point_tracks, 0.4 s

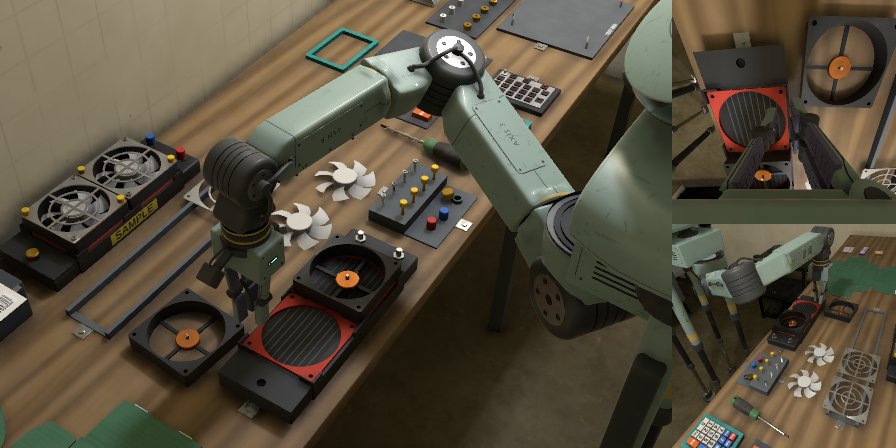R -114 118 1248, 0 73 68, -79 -41 45, 16. Base. Camera 1025, 1 -73 -68
0: (247.1, 246.1, 1.167)
1: (262.9, 313.5, 1.240)
2: (243.5, 301.8, 1.256)
base: (0.000, 0.000, 0.000)

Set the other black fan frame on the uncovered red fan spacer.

0: (203.5, 270.9, 1.167)
1: (221.0, 337.2, 1.241)
2: (202.5, 324.7, 1.257)
